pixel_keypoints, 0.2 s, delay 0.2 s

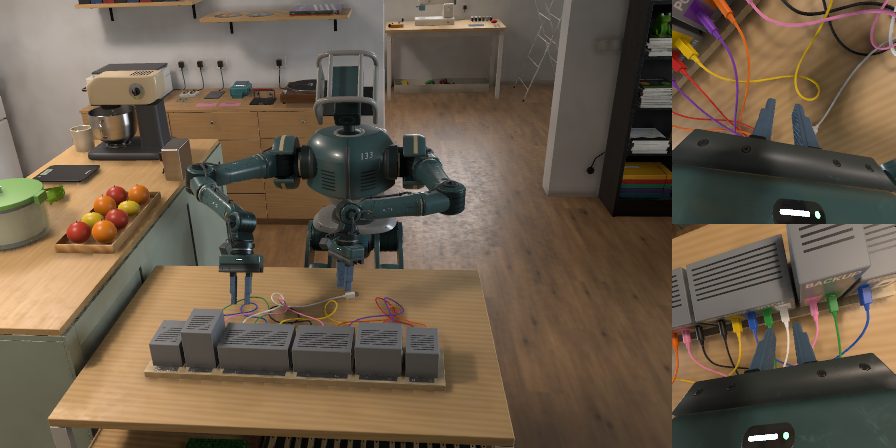R -254 202 1654, -1 99 -10, -99 1 13, 25. L 23 170 1739, -6 97 23, -54 -22 81, 25. Base. Camera 1020, -4 -90 -44

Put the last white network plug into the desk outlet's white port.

R405545500 L521517538519567550523577550 B500500500
